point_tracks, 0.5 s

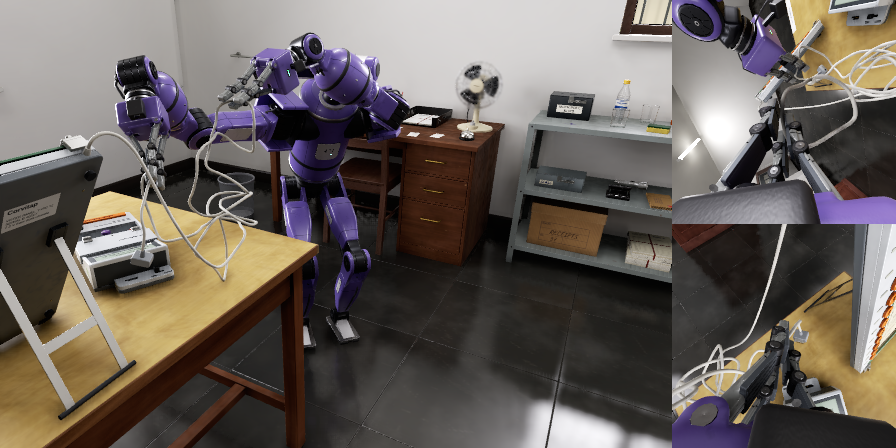R -379 -97 1006, 23 94 -25, -97 21 -11, 0. L -221 -273 1072, -60 62 -50, 23 74 64, 4. Camera 1376, 1 -92 -40
0: (144.0, 124.6, 1.035)
1: (156.8, 175.3, 1.007)
2: (147.0, 177.2, 1.004)
10: (271.1, 73.6, 1.132)
11: (236.8, 103.8, 1.079)
12: (232.9, 94.2, 1.064)

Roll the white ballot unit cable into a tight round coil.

0: (138.5, 136.6, 1.030)
1: (148.7, 189.2, 1.004)
2: (138.7, 190.7, 1.002)
10: (258.3, 90.2, 1.127)
11: (223.6, 119.1, 1.066)
12: (219.9, 108.3, 1.050)
